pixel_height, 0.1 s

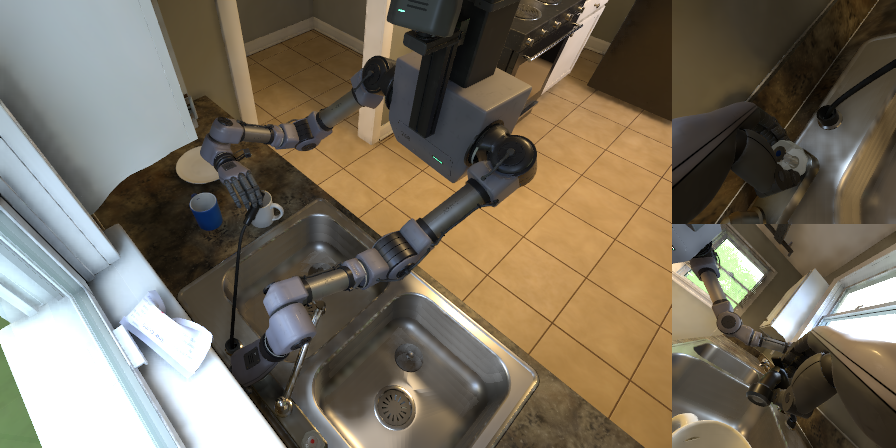R -214 793 701, 43 63 -64, 36 -77 -52, 26, tips 14 28 124, 22 68 126, 5 68 125, -12 61 121, -31 62 110. L -178 899 281, 0 100 0, 95 0 31, 36, tips 15 -20 124, 23 -72 126, 5 -72 126, -12 -65 122, -32 -65 109. Base. Camera 950, 1 78 62, 100 -1 0

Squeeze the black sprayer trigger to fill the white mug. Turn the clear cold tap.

R254202152500500500485t509541480i498471489m500488495r500500500l500500500 L253369051500500500485t505457483i498526492m500515495r500500500l500500500 B500500500
